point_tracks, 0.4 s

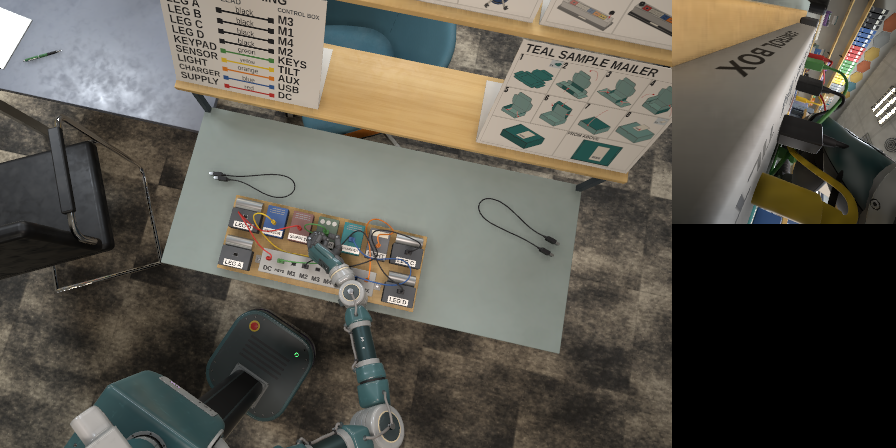R -29 23 1246, 15 -80 58, -98 -18 0, 5, tips 14 33 107, 18 61 109, 7 45 63, -11 43 56, -22 42 51. Base. Camera 2155, -1 -16 -99
0: (318.0, 266.2, 1.177)
1: (329.4, 231.6, 1.246)
2: (320.9, 230.0, 1.246)
3: (0.014, 0.033, 0.107)
4: (0.018, 0.061, 0.109)
5: (0.007, 0.045, 0.063)
6: (-0.011, 0.043, 0.056)
7: (-0.022, 0.042, 0.051)
base: (0.000, 0.000, 0.000)

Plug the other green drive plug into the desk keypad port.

0: (319.5, 268.2, 1.189)
1: (329.9, 233.6, 1.258)
2: (323.3, 232.3, 1.258)
3: (0.020, 0.056, 0.091)
4: (0.024, 0.035, 0.090)
6: (-0.011, 0.044, 0.055)
7: (-0.022, 0.041, 0.051)
